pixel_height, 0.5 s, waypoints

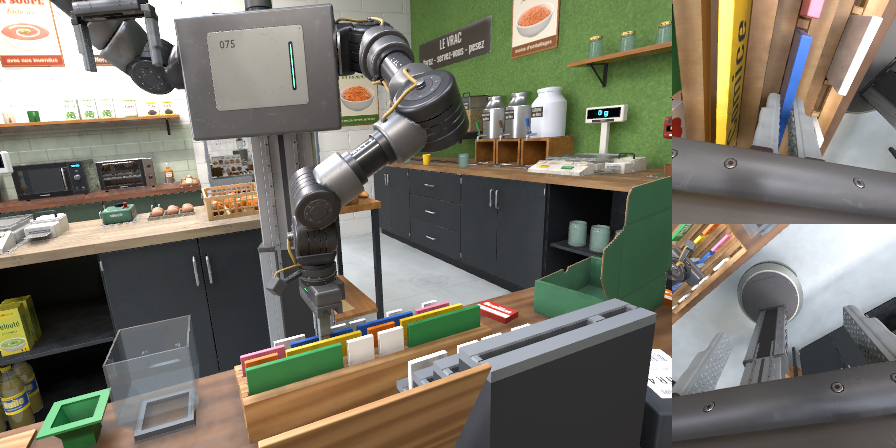R -367 -152 722, 0 100 0, -100 0 2, 110. L -53 378 650, -1 100 0, -36 0 93, 10. Base. Camera 447, -2 23 97, 100 8 0

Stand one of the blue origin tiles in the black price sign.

R122060598 L322331085500501499490 B500500500
